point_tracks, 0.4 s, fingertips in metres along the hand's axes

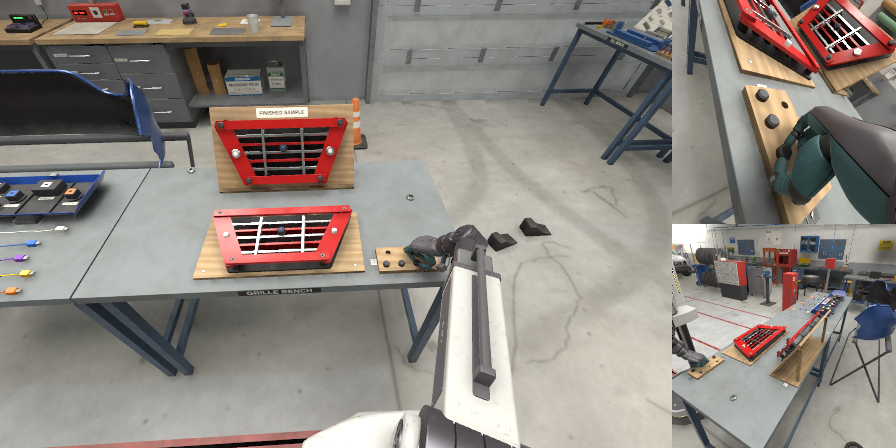R 265 131 976, 1 68 73, -69 -53 50, 3, tips 18 31 104, 18 64 104, 6 33 80, -8 30 72, -17 30 63. Base. Head -3 47. Camera 803, 0 -68 -73
0: (423.4, 239.3, 0.889)
1: (418.5, 264.8, 0.971)
2: (412.9, 260.7, 0.982)
3 thumb: (0.018, 0.031, 0.104)
4 index: (0.018, 0.064, 0.104)
5 middle: (0.006, 0.033, 0.080)
6 ring: (-0.008, 0.030, 0.072)
7 little: (-0.017, 0.030, 0.063)
base: (0.000, 0.000, 0.000)
head: (-0.053, 0.818)

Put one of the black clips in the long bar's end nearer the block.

0: (424.1, 234.3, 0.876)
1: (418.7, 260.3, 0.958)
2: (413.7, 256.7, 0.968)
3 thumb: (0.018, 0.033, 0.103)
4 index: (0.019, 0.060, 0.103)
5 middle: (0.007, 0.033, 0.075)
6 ring: (-0.008, 0.028, 0.067)
7 little: (-0.016, 0.031, 0.060)
